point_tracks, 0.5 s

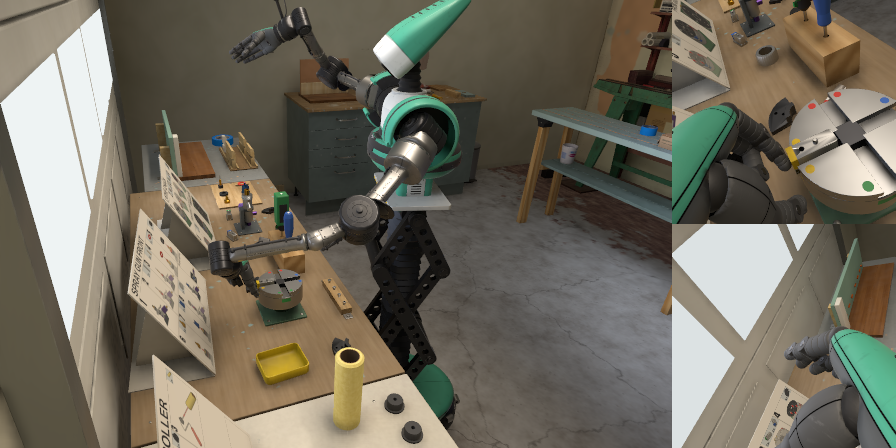R -307 -542 1502, -73 65 -20, -49 -30 82, 96, tips 15 -12 123, 21 106 124, 4 106 125, -13 107 122, -28 104 102. L -217 173 1266, 32 77 55, 30 47 -83, 13, tips 15 -27 124, 15 -66 125, 6 -43 74, -10 -40 66, -22 -39 60. Base. Camera 832, 3 -89 -45
0: (267.1, 30.7, 1.526)
1: (244.2, 52.3, 1.455)
2: (232.5, 52.2, 1.550)
3: (0.015, -0.012, 0.123)
4: (0.021, 0.106, 0.124)
5: (0.004, 0.106, 0.125)
6: (-0.013, 0.107, 0.122)
7: (-0.028, 0.104, 0.102)
10: (234.1, 254.4, 1.200)
11: (254.6, 291.1, 1.252)
12: (252.7, 284.0, 1.279)
13: (0.015, -0.027, 0.124)
14: (0.015, -0.066, 0.125)
15: (0.006, -0.043, 0.074)
16: (-0.010, -0.040, 0.066)
17: (-0.022, -0.039, 0.060)
base: (0.000, 0.000, 0.000)

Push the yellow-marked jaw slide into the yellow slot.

0: (267.1, 30.7, 1.526)
1: (244.2, 52.2, 1.455)
2: (232.6, 52.1, 1.550)
10: (234.6, 253.3, 1.198)
11: (255.2, 290.1, 1.250)
12: (253.2, 282.7, 1.278)
13: (0.015, -0.025, 0.124)
14: (0.015, -0.068, 0.126)
17: (-0.021, -0.039, 0.060)
